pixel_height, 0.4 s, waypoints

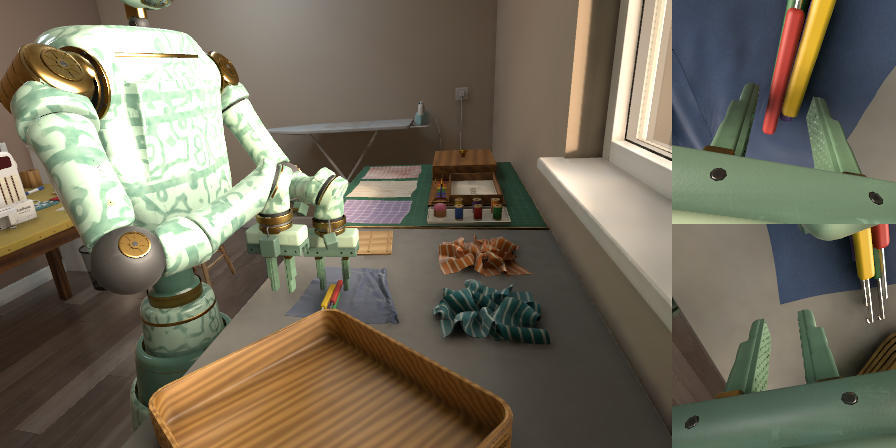R -136 385 776, 0 100 0, 95 0 -30, 24. L -37 426 844, 0 100 1, -98 0 19, 40. Base. Camera 454, -3 33 95, 100 8 0

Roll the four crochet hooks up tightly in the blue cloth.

L331296016500500500500 B500500500
